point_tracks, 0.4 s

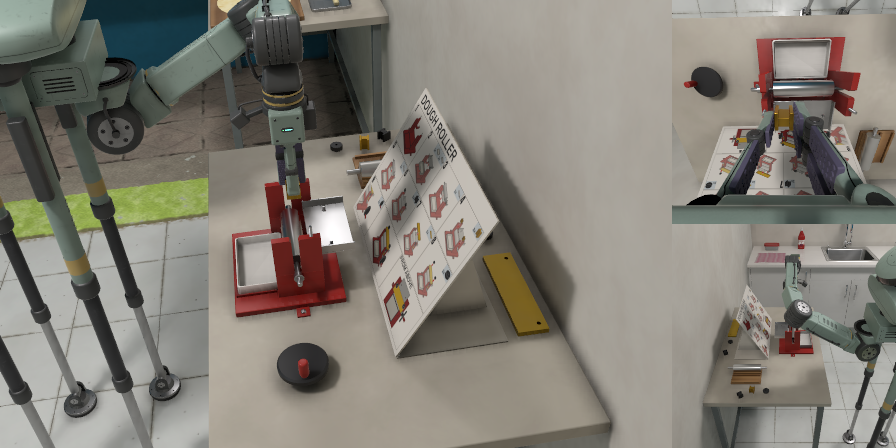R -73 -74 1157, 5 78 62, -12 -61 78, 22. Base. Camera 889, -5 -78 -62
0: (284.6, 115.4, 1.082)
1: (292.2, 185.8, 1.140)
2: (290.4, 171.5, 1.173)
base: (0.000, 0.000, 0.000)

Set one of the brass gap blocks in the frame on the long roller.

0: (283.3, 156.9, 1.084)
1: (291.4, 223.3, 1.145)
2: (289.6, 211.8, 1.170)
